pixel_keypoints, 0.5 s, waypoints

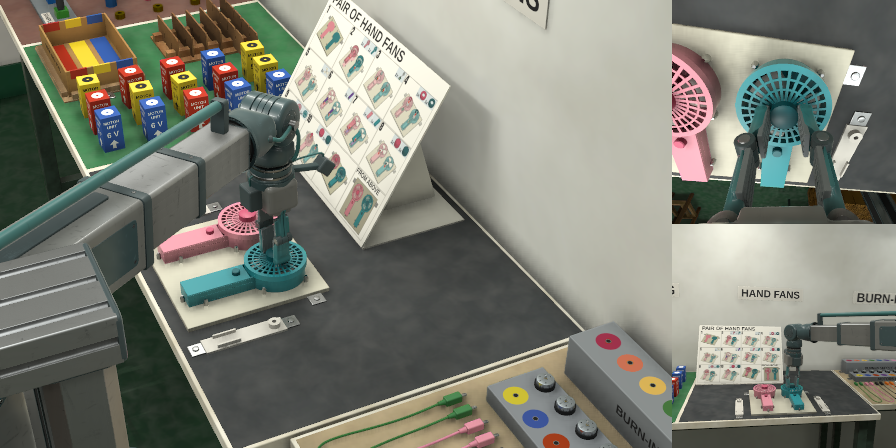R -95 36 1726, 1 82 58, 57 47 -68, 27. Camera 1084, -1 -82 -58

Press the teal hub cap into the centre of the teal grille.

R435440501432529499444546504
